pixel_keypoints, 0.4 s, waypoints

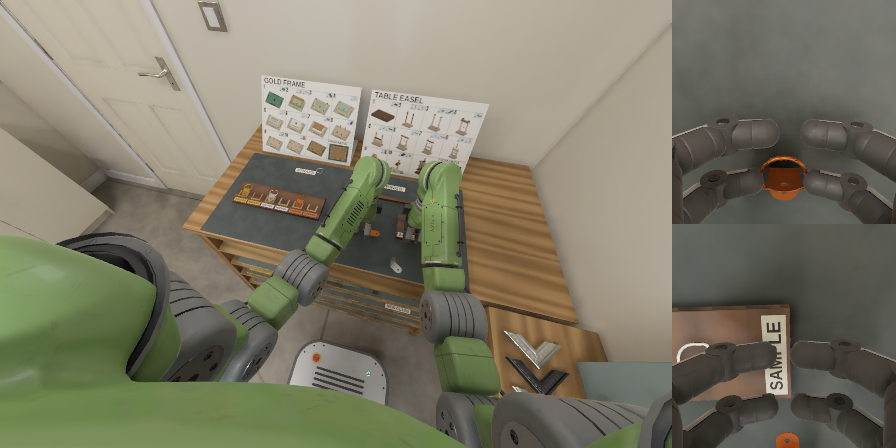R 248 33 743, 0 56 83, -26 80 -54, 7, tips 18 -11 131, 18 12 130, -18 11 130, -18 -12 130. L 91 14 781, 0 57 82, 22 -80 55, 11, tips 18 16 128, 18 -11 127, -18 -20 131, -18 21 131. Base. Camera 1508, 0 -56 -83

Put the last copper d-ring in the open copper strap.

R585481500573506504573521496t500499500i500500500m500500500r500500500 L529477519526505513525512521t500499500i500501500m500509496r500490496 B500500500
